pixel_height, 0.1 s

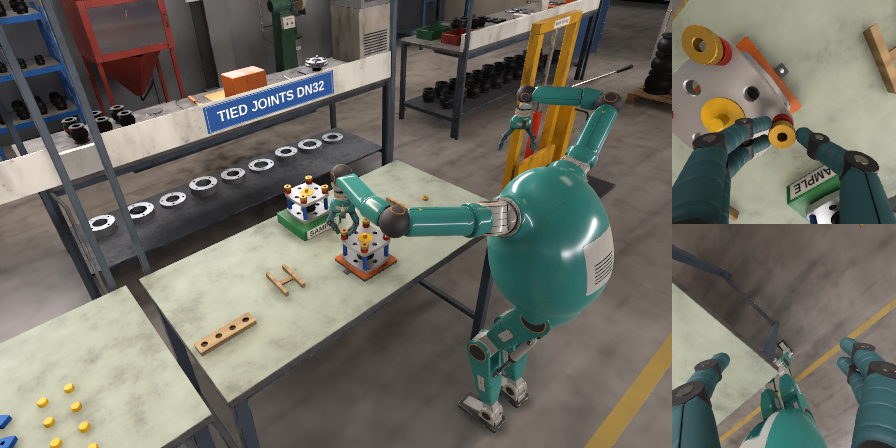R 751 891 1823, 1 100 0, 100 -1 -3, 121, tips 0 -70 145, 12 68 146, -12 68 147. L -18 967 1348, -1 100 0, -100 -1 4, 26, tips 0 21 143, 12 -21 145, -12 -22 146. Base. Camera 1111, -3 57 82, 100 5 0

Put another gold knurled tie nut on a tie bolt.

R515146221500500500499t500500500i500499500m500500500 L343230144501443499499t500499500i500500500m500500500 B500500500
